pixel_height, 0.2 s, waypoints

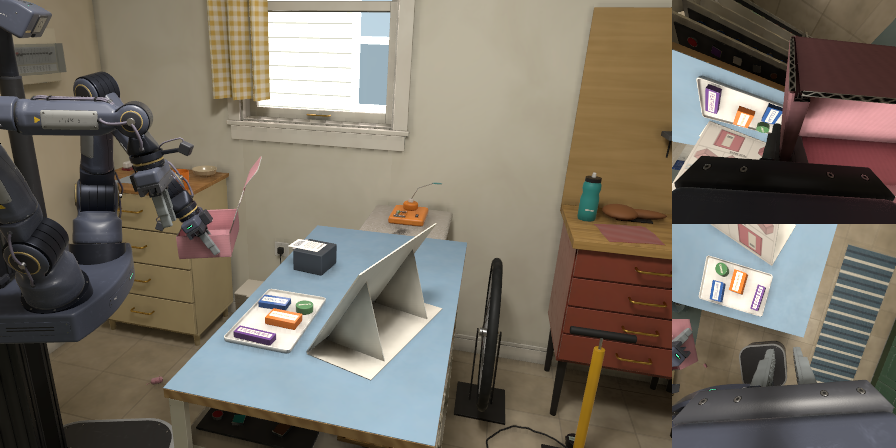R -363 394 1100, 21 98 2, 7 1 -100, 26. L -342 603 1427, 53 85 4, -7 0 100, 9. Base. Camera 776, 0 34 94, 100 -1 0

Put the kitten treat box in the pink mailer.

R167218382499499500500 L215248173500500500491 B544622446
